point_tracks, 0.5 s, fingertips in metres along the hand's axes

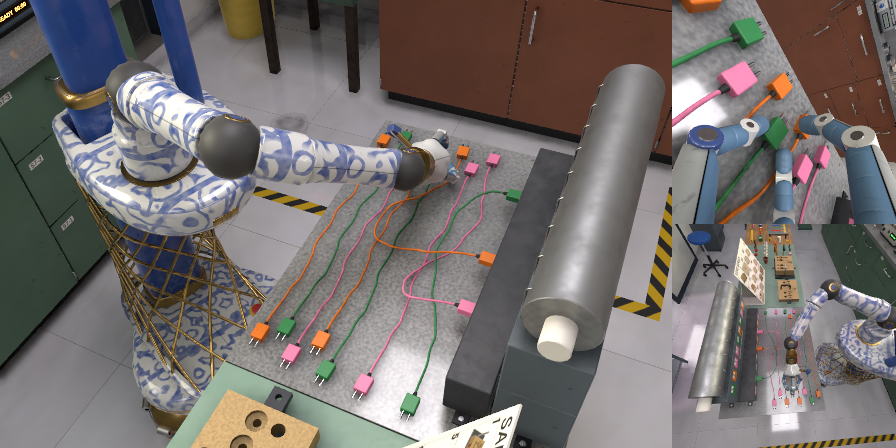R 219 -139 1385, 40 -18 90, 88 -22 -43, 35, tips 0 -25 147, 22 13 147, -22 13 146. Base. Camera 1754, -6 -68 -73
0: (423.7, 162.0, 1.277)
1: (427.1, 160.1, 1.397)
2: (451.8, 153.3, 1.374)
3 thumb: (0.000, -0.025, 0.147)
4 index: (0.022, 0.013, 0.147)
5 middle: (-0.022, 0.013, 0.146)
base: (0.000, 0.000, 0.000)

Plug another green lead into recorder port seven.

0: (424.2, 163.9, 1.285)
1: (430.5, 161.3, 1.402)
2: (449.4, 156.1, 1.384)
3 thumb: (0.000, -0.017, 0.146)
4 index: (0.015, 0.008, 0.147)
5 middle: (-0.015, 0.009, 0.146)
